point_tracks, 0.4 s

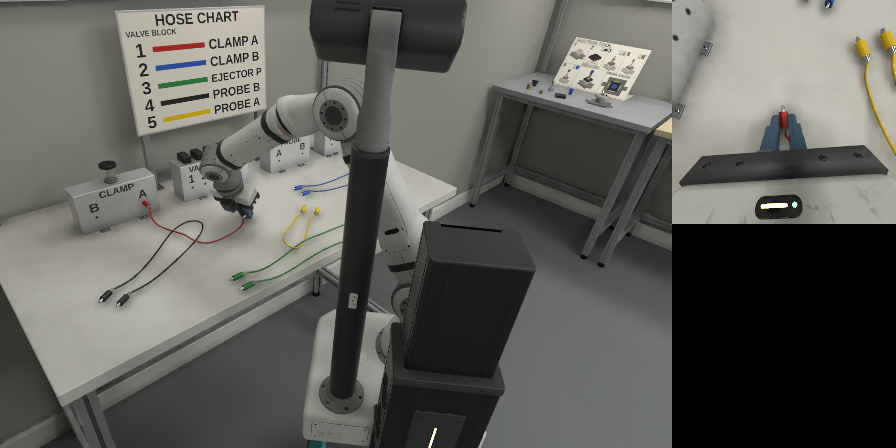R -246 -31 1201, 12 49 87, 93 25 -27, 11. Base. Camera 1513, 7 -84 -54
0: (230.9, 187.4, 1.097)
1: (240.2, 210.3, 1.205)
2: (250.2, 213.1, 1.197)
base: (0.000, 0.000, 0.000)

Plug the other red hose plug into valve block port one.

0: (229.3, 176.4, 1.080)
1: (239.5, 201.0, 1.187)
2: (246.1, 202.6, 1.182)
